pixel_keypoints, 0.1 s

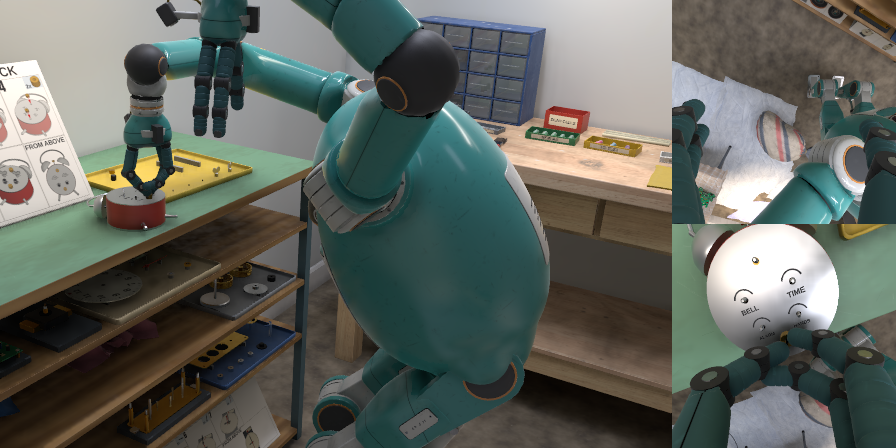R -350 -64 1476, -6 93 36, 75 -19 63, 0, tips 0 -4 142, 12 11 145, -12 -11 126. L -142 -144 1006, -6 93 36, 11 -35 93, 126, tips 0 75 145, 12 -74 147, -12 -74 147. Base. Camera 559, 6 -93 -36

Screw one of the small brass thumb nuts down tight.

R310360502305452503318452499t500527478i500474487m500497499 L388187500400313500373350500 B500500500
